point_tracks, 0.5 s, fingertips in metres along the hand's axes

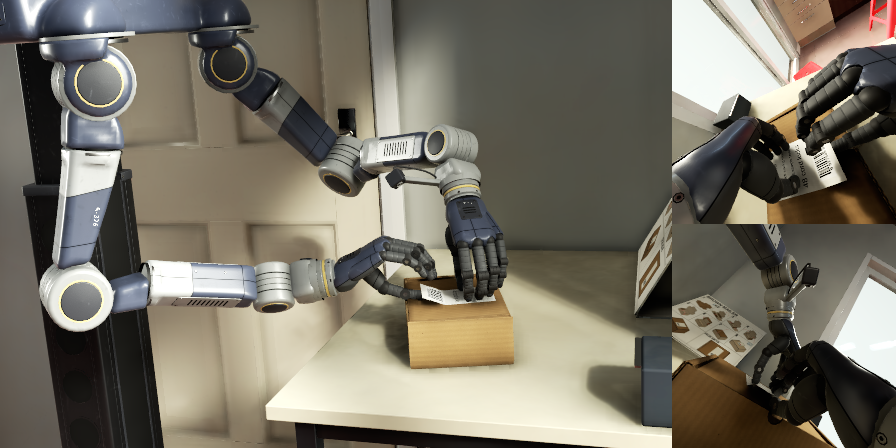R 136 88 1414, 90 44 4, 43 -87 -22, 26, tips 15 23 124, 21 65 125, 4 65 126, -13 65 121, -27 67 109. L 205 99 1410, 8 98 21, -13 -20 97, 39, tips 16 -20 124, 21 -73 125, 4 -74 125, -12 -73 122, -28 -75 109. Base. Camera 498, -7 -97 -21
0: (353.1, 245.8, 1.410)
1: (415.1, 292.0, 1.419)
2: (428.7, 266.5, 1.409)
3 thumb: (0.015, 0.023, 0.124)
4 index: (0.021, 0.065, 0.125)
5 middle: (0.004, 0.065, 0.126)
6 ring: (-0.013, 0.065, 0.121)
7 little: (-0.027, 0.067, 0.109)
10: (462.2, 211.5, 1.385)
11: (461.1, 281.7, 1.438)
12: (471.3, 291.7, 1.381)
13 thumb: (0.016, -0.020, 0.124)
14 index: (0.021, -0.073, 0.125)
15 middle: (0.004, -0.074, 0.125)
16 ring: (-0.012, -0.073, 0.122)
17 little: (-0.028, -0.075, 0.109)
base: (0.000, 0.000, 0.000)

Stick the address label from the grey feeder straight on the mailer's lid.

0: (333.9, 244.8, 1.410)
1: (396.7, 289.7, 1.419)
2: (408.6, 267.2, 1.410)
3 thumb: (0.015, 0.029, 0.124)
4 index: (0.021, 0.064, 0.125)
6 ring: (-0.012, 0.065, 0.121)
10: (462.6, 221.9, 1.392)
11: (460.8, 291.1, 1.447)
12: (470.9, 301.8, 1.389)
13 thumb: (0.013, -0.017, 0.125)
14 index: (0.021, -0.072, 0.125)
15 middle: (0.004, -0.070, 0.126)
16 ring: (-0.013, -0.073, 0.122)
17 little: (-0.027, -0.076, 0.109)
